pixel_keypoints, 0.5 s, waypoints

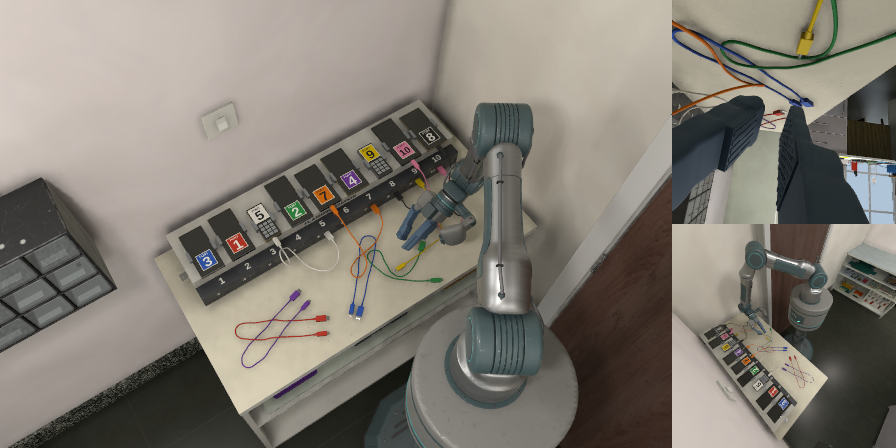R 191 55 1682, -62 71 33, 50 68 -53, 17. Base. Camera 2403, -3 -48 -88

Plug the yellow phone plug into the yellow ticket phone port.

R600494526565535518574548518 B500500500
